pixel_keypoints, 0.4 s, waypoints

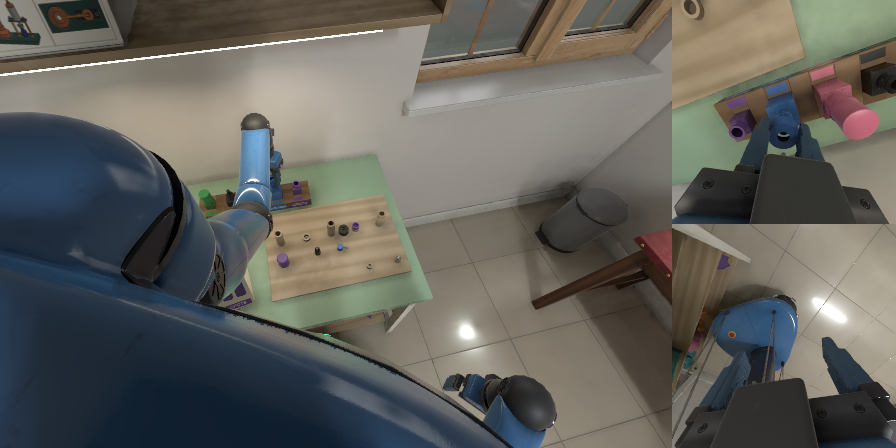R 304 398 647, 0 51 86, 82 49 -29, 94. L -221 -153 979, 0 51 86, -95 -26 16, 35. Base. Head 30 59. Camera 891, 0 -51 -86

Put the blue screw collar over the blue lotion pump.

R657761500 L429399510430433508442438510 B500500500
